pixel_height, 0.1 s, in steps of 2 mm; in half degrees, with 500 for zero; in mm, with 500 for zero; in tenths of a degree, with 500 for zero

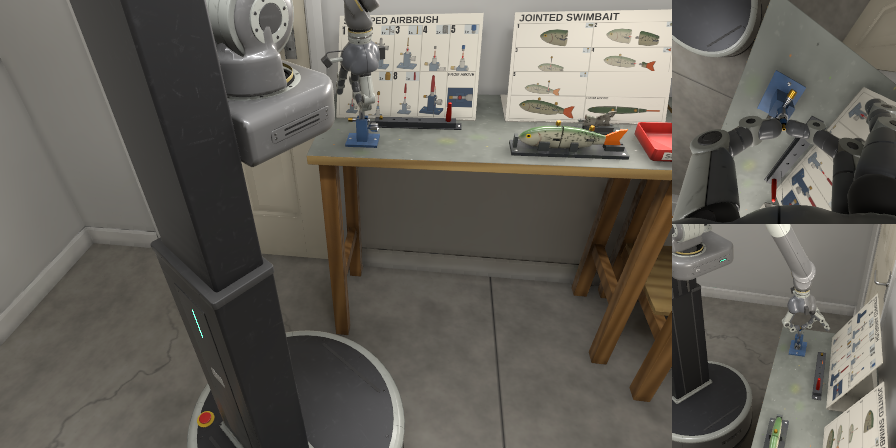R 33 541 1210, -1 100 4, -26 -4 96, 4, tips 0 -15 157, 30 110 168, 0 12 159, -30 110 168. Base. Camera 1471, -4 62 79, 100 7 0

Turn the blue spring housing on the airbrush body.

R361105464500551500496t500502500i500500500m500497499r500499501 B500500500
